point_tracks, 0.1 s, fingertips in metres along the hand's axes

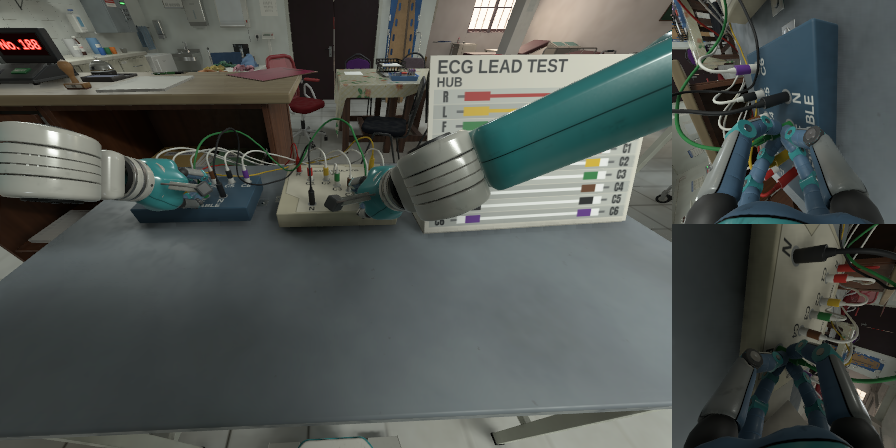R 57 -49 429, -22 -1 98, 53 -84 11, 2, tips 0 -3 120, 13 0 121, 0 12 121, -5 0 122. L -272 -64 443, 8 -2 100, 62 79 -3, 3, tips 0 4 122, 13 0 122, 0 -12 121, -5 0 121. Base. Head -2 41. Camera 1150, 0 -75 -66
0: (394.8, 189.2, 0.312)
1: (361.8, 202.2, 0.428)
2: (367.6, 192.8, 0.430)
3 thumb: (0.000, -0.003, 0.120)
4 index: (0.013, 0.000, 0.121)
5 middle: (0.000, 0.012, 0.121)
6 ring: (-0.005, 0.000, 0.122)
10: (139.8, 180.6, 0.324)
11: (201.0, 195.2, 0.443)
12: (194.1, 186.2, 0.444)
13 thumb: (0.000, 0.004, 0.122)
14 index: (0.013, 0.000, 0.122)
15 middle: (0.000, -0.012, 0.121)
16 ring: (-0.005, 0.000, 0.121)
base: (0.000, 0.000, 0.000)
head: (-0.042, 0.722)

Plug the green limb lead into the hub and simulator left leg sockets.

0: (394.9, 190.0, 0.314)
1: (362.5, 203.7, 0.430)
2: (367.7, 195.1, 0.433)
3 thumb: (0.000, 0.010, 0.109)
4 index: (-0.014, 0.000, 0.101)
5 middle: (0.000, -0.013, 0.101)
6 ring: (0.020, 0.000, 0.098)
10: (141.2, 181.9, 0.326)
11: (201.3, 196.6, 0.445)
12: (195.4, 188.8, 0.446)
13 thumb: (0.000, -0.013, 0.107)
14 index: (-0.014, 0.000, 0.101)
15 middle: (0.000, 0.013, 0.101)
16 ring: (0.019, 0.000, 0.099)
head: (-0.040, 0.721)
